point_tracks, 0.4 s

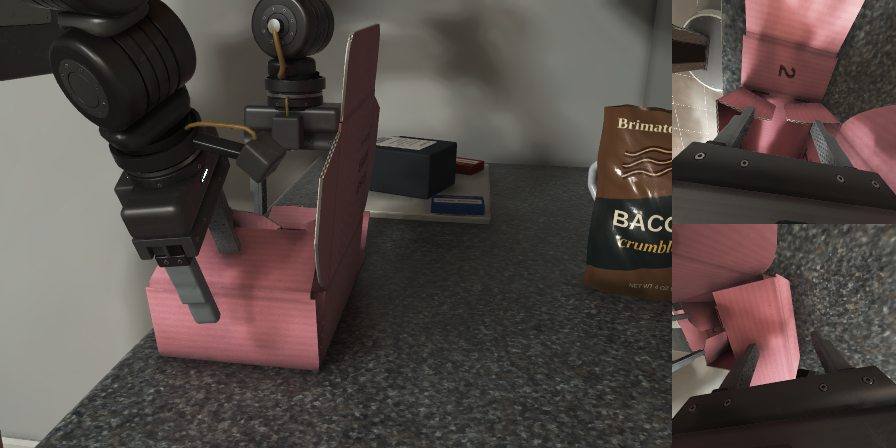R -104 43 621, 19 74 65, -11 67 -73, 73. L -46 -21 850, 0 95 30, 98 6 -19, 79. Base. Camera 333, 0 -95 -31
0: (168.0, 162.9, 0.544)
1: (226.8, 235.9, 0.656)
2: (201.9, 313.1, 0.587)
10: (294.2, 103.9, 0.814)
11: (336.8, 207.3, 0.840)
12: (256.3, 202.8, 0.859)
base: (0.000, 0.000, 0.000)

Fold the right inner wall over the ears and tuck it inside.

0: (185.9, 171.5, 0.583)
1: (239.7, 254.6, 0.682)
2: (220.7, 310.1, 0.621)
10: (296.1, 110.8, 0.816)
11: (337.7, 213.9, 0.844)
12: (257.2, 208.5, 0.862)
